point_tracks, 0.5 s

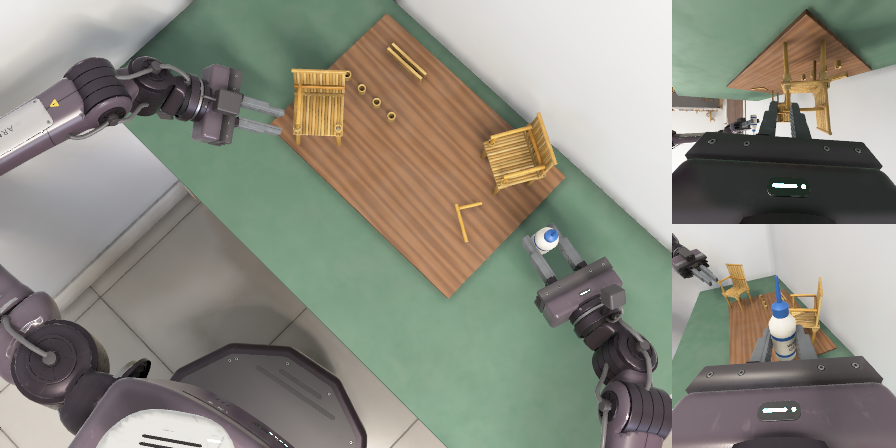R 302 22 1196, -43 -79 44, 89 -44 10, 31. L -97 -160 1258, 84 17 52, 14 -99 9, 18. Base. Camera 1330, 0 -20 -98
0: (586.7, 305.7, 1.143)
1: (525.2, 245.5, 1.193)
2: (555.2, 230.4, 1.198)
10: (201.1, 100.7, 1.196)
11: (274.5, 108.1, 1.260)
12: (270.9, 131.8, 1.257)
base: (0.000, 0.000, 0.000)

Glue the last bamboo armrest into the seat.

0: (587.0, 305.5, 1.143)
1: (526.6, 244.9, 1.194)
2: (554.6, 230.7, 1.198)
10: (238.9, 124.3, 1.171)
11: (314.1, 130.3, 1.229)
12: (302.3, 148.0, 1.250)
